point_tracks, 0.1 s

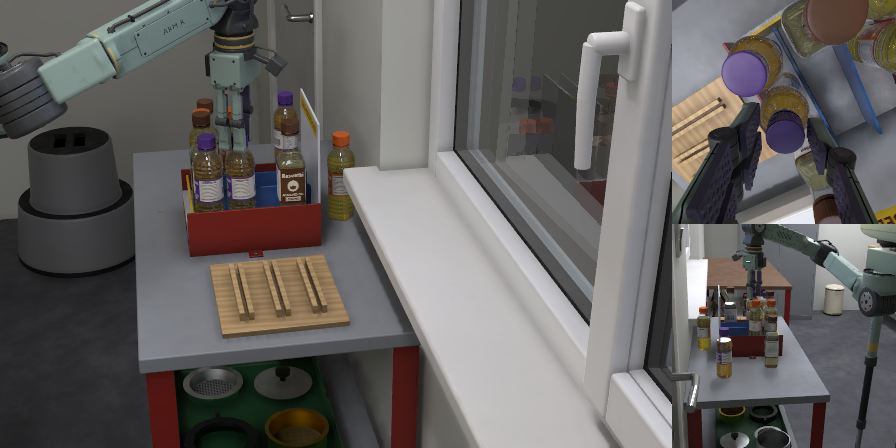R -159 -146 1732, 0 90 43, 34 -41 85, 39. Base. Camera 816, 0 -90 -43
0: (234.6, 63.4, 1.680)
1: (230.3, 140.3, 1.707)
2: (245.4, 128.1, 1.757)
base: (0.000, 0.000, 0.000)

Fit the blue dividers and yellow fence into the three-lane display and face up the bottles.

0: (234.5, 60.3, 1.678)
1: (229.7, 137.3, 1.705)
2: (245.7, 125.3, 1.755)
